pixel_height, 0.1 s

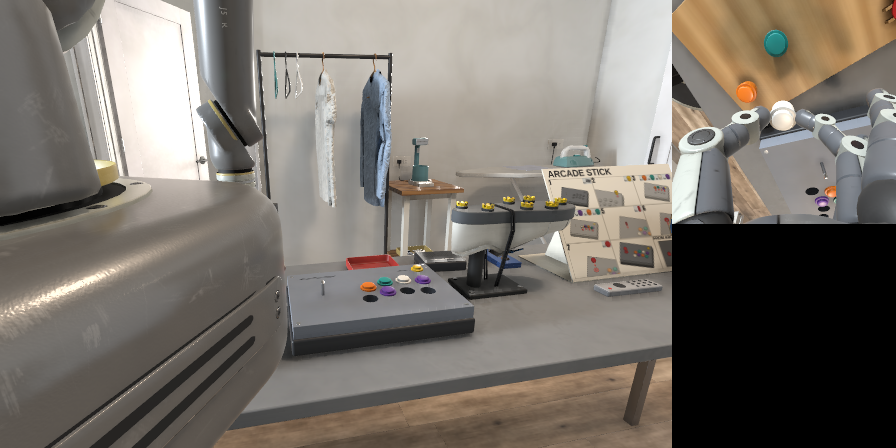R -162 266 550, 0 100 1, 14 -1 99, 27, tips 0 -28 175, 30 99 175, 0 23 177, -30 103 173. Base. Camera 377, 0 27 96, 100 2 0

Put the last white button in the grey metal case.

R266278122499483500485t500511496i500500500m500484494r500505496
